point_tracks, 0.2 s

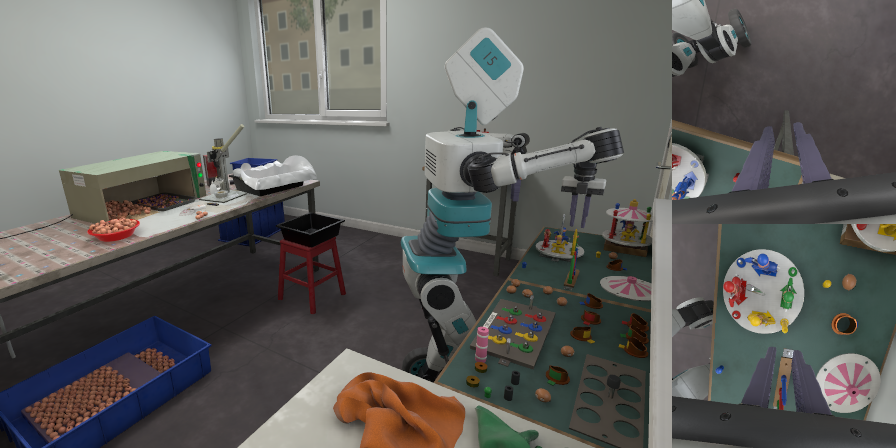R 876 -2 1495, 6 94 34, 82 15 -56, 23. L 818 -121 1889, 4 95 32, 17 -32 93, 29. Base. Camera 1448, -4 -94 -33
0: (581.3, 190.4, 1.455)
1: (569.9, 221.5, 1.507)
2: (583.4, 223.3, 1.483)
10: (516.3, 170.6, 1.850)
11: (512.4, 195.1, 1.912)
12: (514.8, 197.9, 1.866)
base: (0.000, 0.000, 0.000)

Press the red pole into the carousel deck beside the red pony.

0: (581.8, 196.0, 1.411)
1: (569.6, 228.0, 1.462)
2: (583.7, 229.7, 1.440)
10: (516.4, 170.6, 1.850)
11: (512.4, 195.1, 1.911)
12: (514.9, 197.9, 1.866)
